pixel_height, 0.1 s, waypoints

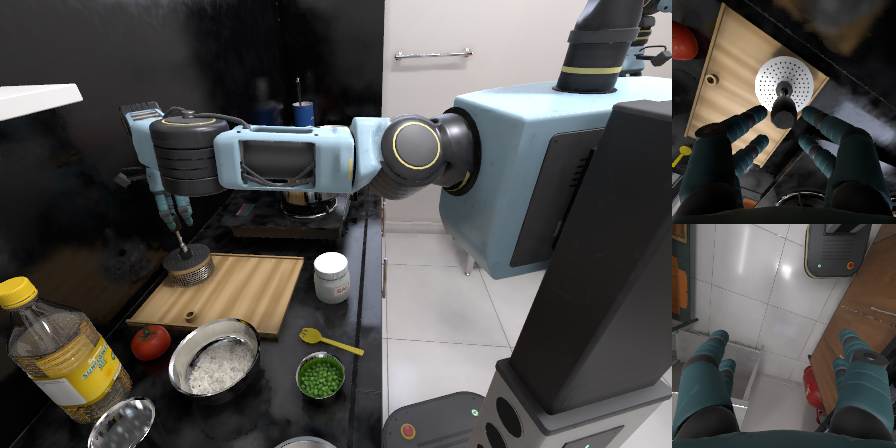R 649 198 792, 0 100 0, -98 0 -22, 112, tips 19 -66 131, 19 66 131, -19 66 131, -19 -66 131. L -387 356 623, 0 100 0, -39 1 92, 35, tips 18 26 131, 19 -25 131, -19 -25 131, -19 25 131. Base. Camera 535, -3 54 84, 100 5 0

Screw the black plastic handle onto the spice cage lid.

R602107337500500500500 L176214179500409500499t500500500i500500500m500500500r500500500 B500500499
